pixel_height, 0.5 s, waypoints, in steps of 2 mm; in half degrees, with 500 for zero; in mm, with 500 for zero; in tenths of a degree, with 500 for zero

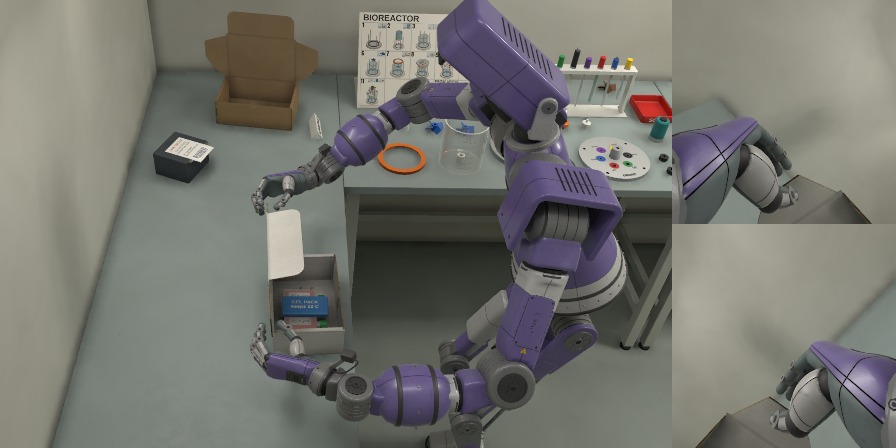R -109 1153 1337, -18 0 -98, -98 1 18, 22, tips 15 28 124, 21 65 126, 4 65 125, -12 66 122. L -78 1152 957, -33 0 94, 94 -1 33, 22, tips 15 -28 124, 21 -66 125, 4 -65 125, -13 -66 122. Base. Camera 2137, 3 67 74, 100 -4 0

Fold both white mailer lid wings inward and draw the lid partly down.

R269210492500500500488t500505500i500492499m500492500r500492500 L272319492500499500487t500494500i500508500m500508500r500509500 B500500500
